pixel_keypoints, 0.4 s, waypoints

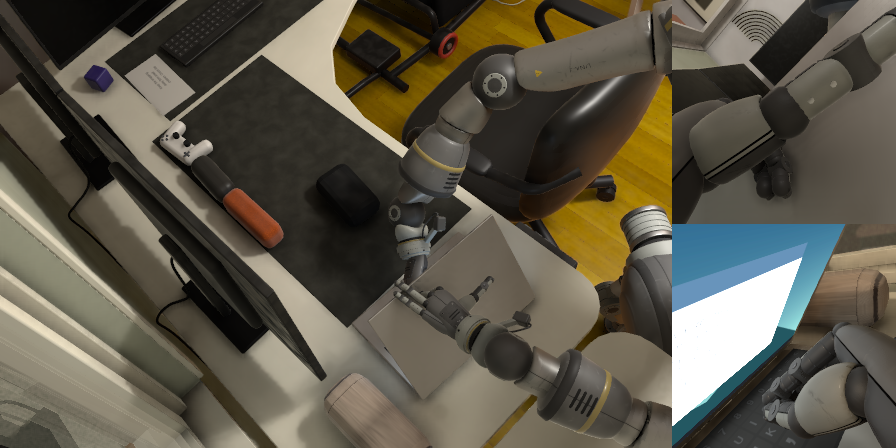R 205 165 1278, 70 71 10, -62 67 -40, 0, tips 12 35 104, 18 42 106, 3 41 105, -10 42 102, -23 44 92. L 171 145 1203, -24 12 96, 65 76 7, 1, tips 104 -16 34, 16 -26 80, 5 -32 79, -12 -110 92, -31 -103 73. Camera 1252, -18 -50 -85

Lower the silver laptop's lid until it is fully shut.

R545502523589561523584573523t501504499i500497499m500500500r500500500l499500500 L613637562591640556586631557t500500500i500500500m500508498r499520511l498501501
